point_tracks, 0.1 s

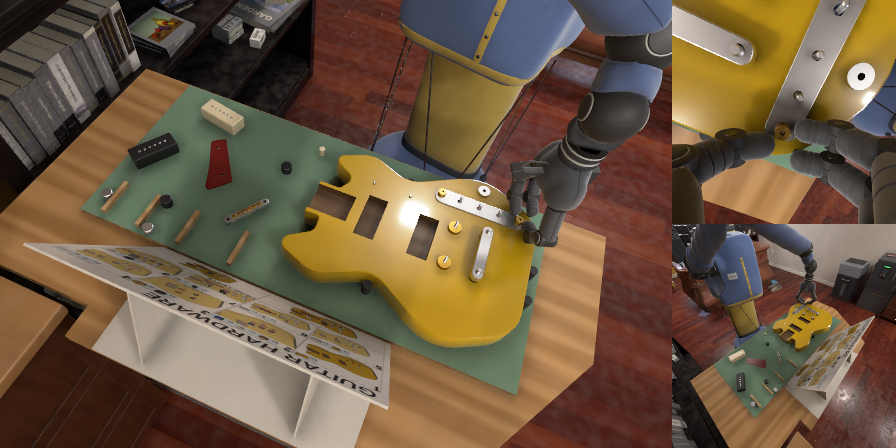R 334 -6 804, -8 52 85, 2 -85 52, 14, tips 0 -20 159, 15 18 160, -15 16 160. Base. Camera 716, 8 -52 -85
0: (556.3, 179.0, 0.702)
1: (524.7, 227.8, 0.795)
2: (521.0, 211.4, 0.813)
3: (0.000, -0.020, 0.159)
4: (0.015, 0.018, 0.160)
5: (-0.015, 0.016, 0.160)
base: (0.000, 0.000, 0.000)

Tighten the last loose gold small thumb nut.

0: (554.9, 177.3, 0.703)
1: (527.7, 225.5, 0.798)
2: (516.4, 210.2, 0.813)
3: (0.000, -0.019, 0.159)
5: (-0.015, 0.017, 0.160)
